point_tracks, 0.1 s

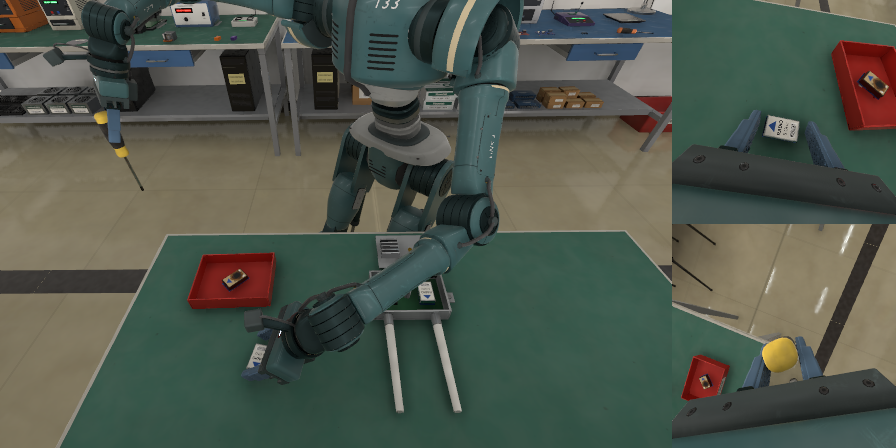R -478 -196 720, -29 81 50, -56 -57 60, 33. L -135 225 584, -65 44 62, 20 -68 70, 63. Base. Camera 591, -1 -73 -69
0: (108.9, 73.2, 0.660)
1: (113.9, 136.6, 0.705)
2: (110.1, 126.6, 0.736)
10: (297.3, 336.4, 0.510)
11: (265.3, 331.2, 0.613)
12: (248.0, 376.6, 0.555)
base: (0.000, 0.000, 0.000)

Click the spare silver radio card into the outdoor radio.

0: (108.9, 73.1, 0.660)
1: (112.7, 133.3, 0.714)
2: (111.2, 129.5, 0.726)
10: (297.7, 337.5, 0.512)
11: (265.7, 332.2, 0.615)
12: (248.4, 377.6, 0.557)
